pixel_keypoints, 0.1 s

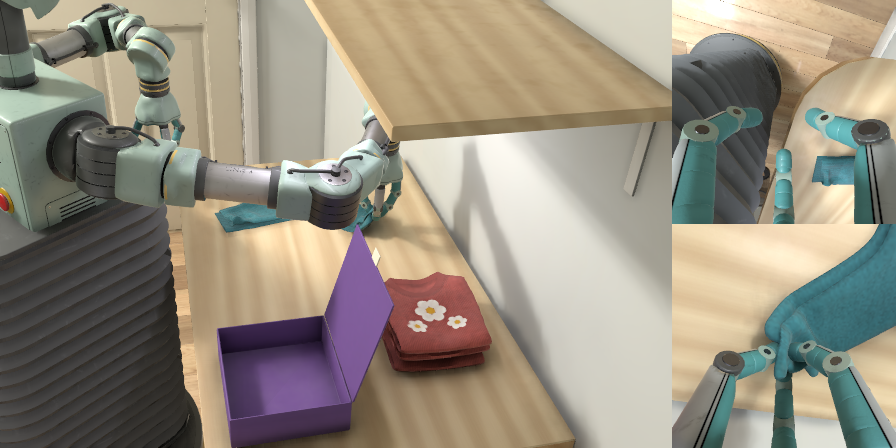R 84 -26 1563, -7 81 58, 5 -57 82, 4, tips 0 -9 147, 8 5 146, -9 5 146. L -377 -148 1625, -4 83 56, 54 -45 71, 50, tips 0 33 147, 28 -17 146, -29 -17 147. Base. Camera 890, 4 -83 -56

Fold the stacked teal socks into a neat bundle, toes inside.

R543396496538484486538460505t500531477i464479466m535480466 L321321500337389499316406502t500501500i500500500m500500499 B500500500
